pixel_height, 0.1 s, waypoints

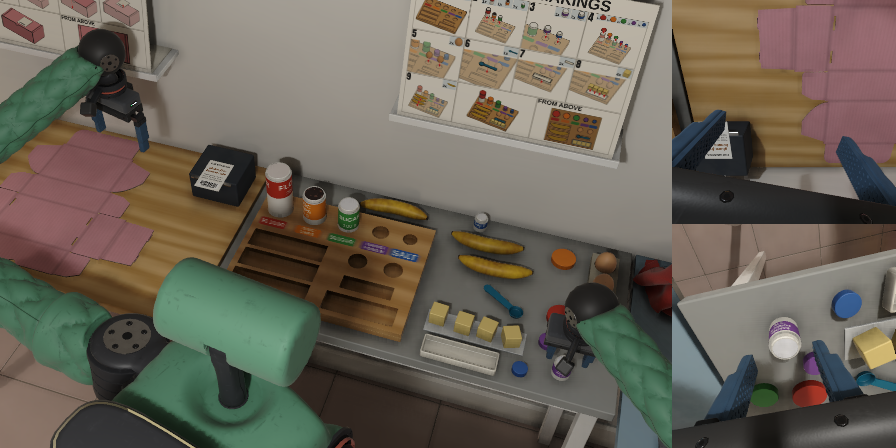R 448 1290 863, 6 98 19, -96 0 29, 56. L -446 1115 1298, 0 100 0, -85 0 52, 110. Camera 1359, 0 73 68, 100 -1 0

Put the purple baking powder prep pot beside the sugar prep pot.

R565359056500500500500 L121134244500500500500
